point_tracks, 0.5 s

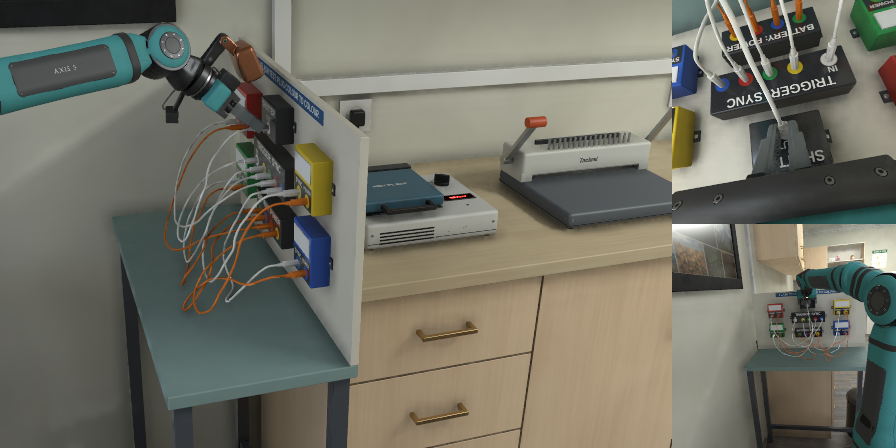R -150 -188 1629, 70 51 50, -34 -38 86, 11. Base. Camera 797, 3 -92 -40
0: (205.2, 85.3, 1.569)
1: (257.0, 125.2, 1.616)
2: (252.8, 120.6, 1.642)
base: (0.000, 0.000, 0.000)

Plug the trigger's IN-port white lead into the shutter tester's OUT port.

0: (204.6, 84.9, 1.569)
1: (257.1, 125.6, 1.611)
2: (251.5, 119.5, 1.646)
